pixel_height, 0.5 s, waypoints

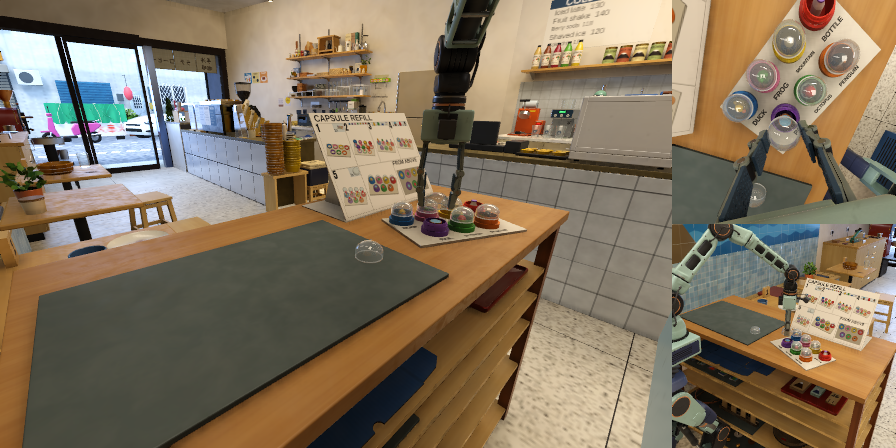R 226 179 656, 0 100 0, 96 0 -27, 51. Base. Camera 272, 0 35 94, 100 -1 0

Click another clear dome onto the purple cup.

R437199085500500500496 B500500500
